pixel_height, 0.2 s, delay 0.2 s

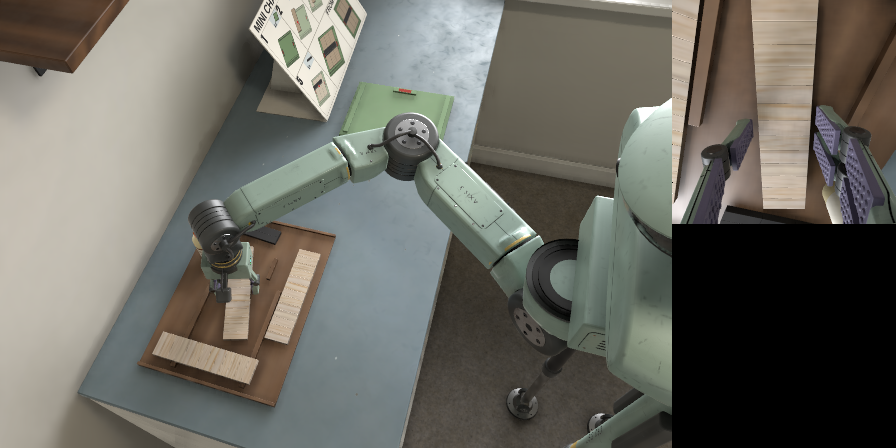R -285 996 488, -8 100 3, -100 -8 -2, 57. Base. Camera 1031, -7 84 53, 100 8 0

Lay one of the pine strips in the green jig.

R237287033500500500486 B500500500
